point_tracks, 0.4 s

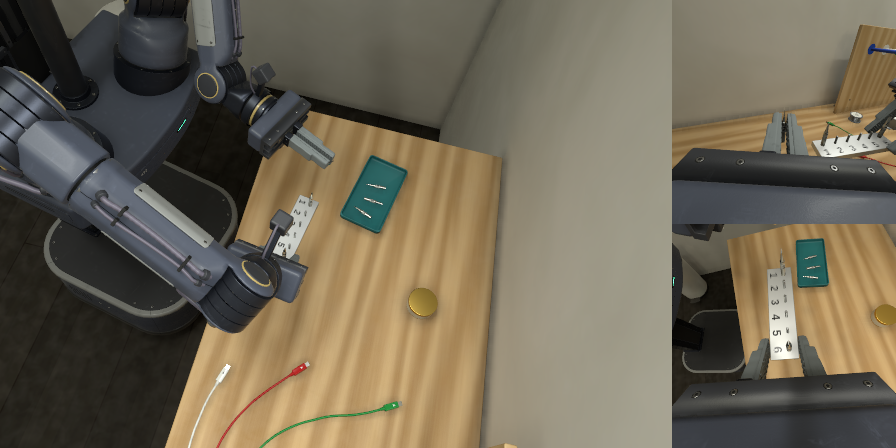R -88 52 874, 14 -15 98, 93 37 -7, 35. L -19 -111 917, 79 60 -8, -58 71 -41, 6. Camera 988, 12 -46 -88
0: (258.9, 273.7, 0.756)
1: (263.5, 248.9, 0.876)
2: (295.4, 261.9, 0.872)
10: (267.2, 114.7, 0.927)
11: (319.1, 161.8, 0.912)
12: (328.1, 151.8, 0.922)

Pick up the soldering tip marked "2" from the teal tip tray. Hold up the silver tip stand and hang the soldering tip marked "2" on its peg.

0: (260.1, 274.4, 0.742)
1: (267.6, 250.0, 0.861)
2: (294.2, 260.9, 0.858)
10: (238.5, 152.3, 0.922)
11: (291.3, 182.3, 0.868)
12: (298.7, 173.8, 0.877)
